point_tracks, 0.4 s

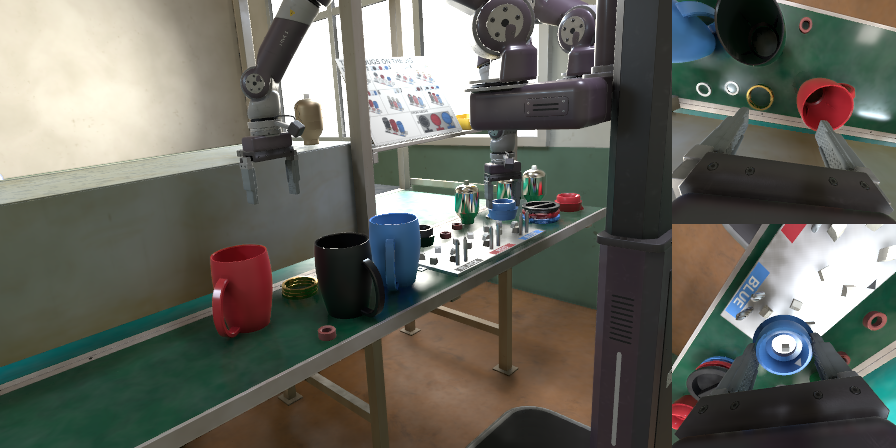R 505 -64 1435, 9 96 25, -99 11 -4, 72. L -131 -66 1004, 9 96 25, -76 23 -61, 94. Base. Camera 1197, -9 -96 -25
0: (501.6, 162.4, 1.406)
1: (516.7, 200.3, 1.437)
2: (486.9, 203.5, 1.434)
10: (265.6, 134.9, 0.974)
11: (249.7, 197.5, 0.970)
12: (294.8, 187.0, 1.039)
base: (0.000, 0.000, 0.000)

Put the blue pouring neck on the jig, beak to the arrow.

0: (501.4, 164.0, 1.406)
1: (515.8, 201.9, 1.437)
2: (487.5, 204.9, 1.435)
10: (265.6, 134.8, 0.974)
11: (249.7, 197.5, 0.969)
12: (294.8, 187.1, 1.039)
